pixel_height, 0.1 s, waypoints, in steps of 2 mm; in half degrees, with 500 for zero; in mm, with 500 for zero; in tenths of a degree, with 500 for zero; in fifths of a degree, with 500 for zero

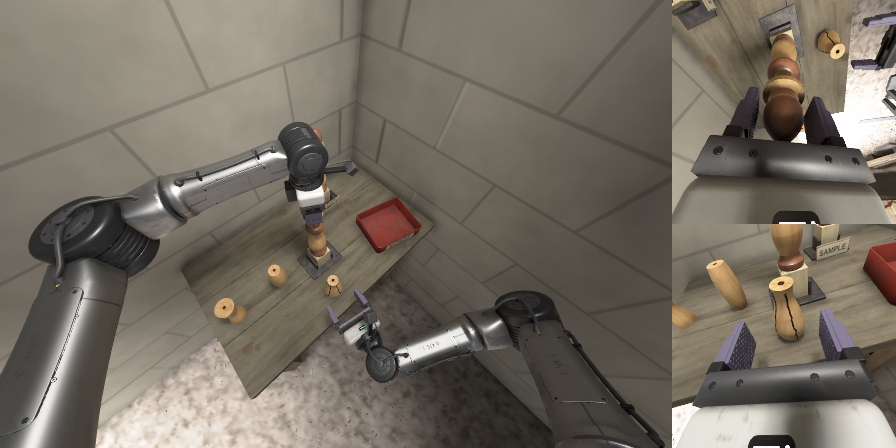R 24 656 146, -50 17 85, 86 0 51, 80. L -58 440 319, 0 100 0, 22 0 -97, 56. Base. Head -4 58. Camera 1465, 0 85 53, 100 0 0

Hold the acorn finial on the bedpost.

R344302405500500500500 L311207513499501500460 B500500500 E501500
